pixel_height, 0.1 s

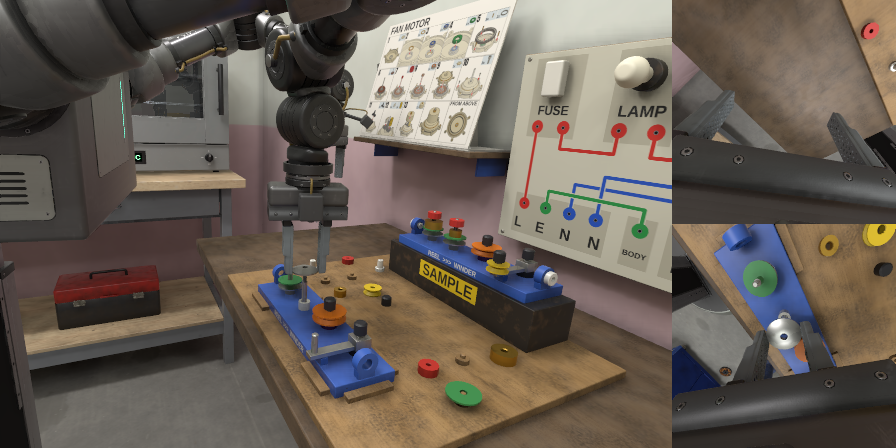R -35 216 574, 0 100 0, 98 0 21, 38. L -10 141 992, 0 100 0, -40 0 -92, 110. Camera 316, 1 26 97, 100 -5 0

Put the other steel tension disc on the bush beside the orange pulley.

R304266095500500500490 L328174175
